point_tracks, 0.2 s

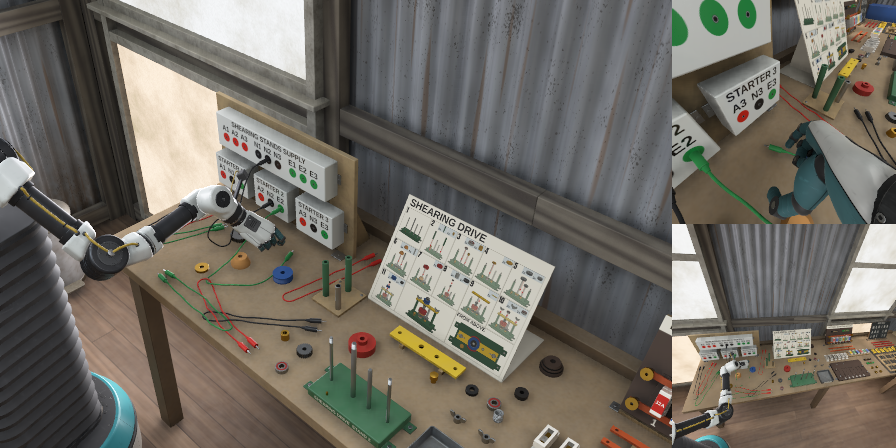R -192 40 1964, 10 39 91, 89 37 -25, 41, tips 15 8 117, 15 85 118, 6 43 74, -10 40 66, -22 39 59. Base. Camera 1271, 0 -81 -59
0: (258.0, 220.3, 1.855)
1: (257.2, 233.2, 1.972)
2: (276.1, 241.3, 1.957)
3: (0.015, 0.008, 0.117)
4: (0.015, 0.085, 0.118)
5: (0.006, 0.043, 0.074)
6: (-0.010, 0.040, 0.066)
7: (-0.022, 0.039, 0.059)
base: (0.000, 0.000, 0.000)

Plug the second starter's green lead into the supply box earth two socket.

0: (263.0, 226.2, 1.846)
1: (260.2, 240.4, 1.962)
2: (280.2, 246.8, 1.949)
3: (0.014, 0.008, 0.117)
5: (0.006, 0.044, 0.074)
7: (-0.021, 0.039, 0.060)
